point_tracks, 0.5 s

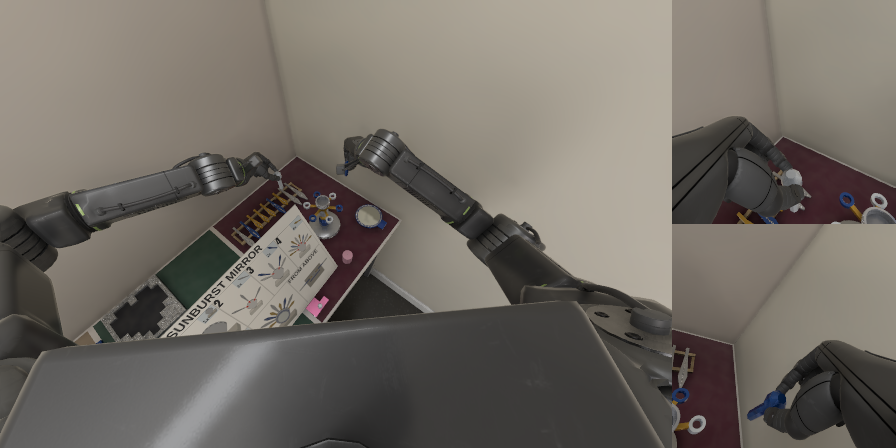R 36 -171 630, -10 31 94, -25 -93 28, 7, tips 14 26 104, 14 53 105, 5 38 53, -9 36 47, -18 35 43. L -169 -141 631, 55 25 80, 29 84 -46, 7, tips 13 -26 104, 13 -53 105, 5 -38 52, -9 -35 47, -18 -35 43. Base. Head -5 61. Camera 781, 0 -48 -88
0: (355.8, 132.8, 0.517)
1: (349.0, 166.4, 0.627)
2: (346.5, 158.3, 0.634)
3: (0.014, 0.026, 0.104)
4: (0.014, 0.053, 0.105)
5: (0.005, 0.038, 0.053)
6: (-0.009, 0.036, 0.047)
7: (-0.018, 0.035, 0.043)
10: (236.6, 151.5, 0.535)
11: (275.7, 176.5, 0.624)
12: (274.1, 169.4, 0.637)
13: (0.013, -0.026, 0.104)
14: (0.013, -0.053, 0.105)
15: (0.005, -0.038, 0.052)
16: (-0.009, -0.035, 0.047)
17: (-0.018, -0.035, 0.043)
base: (0.000, 0.000, 0.000)
head: (-0.086, 1.064)

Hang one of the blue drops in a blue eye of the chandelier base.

0: (355.9, 132.8, 0.517)
1: (348.8, 165.4, 0.628)
2: (346.9, 159.4, 0.633)
3: (0.015, 0.037, 0.101)
4: (0.015, 0.044, 0.102)
5: (0.005, 0.037, 0.053)
7: (-0.017, 0.034, 0.044)
10: (271.5, 165.8, 0.609)
11: (301.4, 190.7, 0.690)
12: (301.8, 185.5, 0.700)
13: (0.014, -0.036, 0.101)
14: (0.014, -0.041, 0.102)
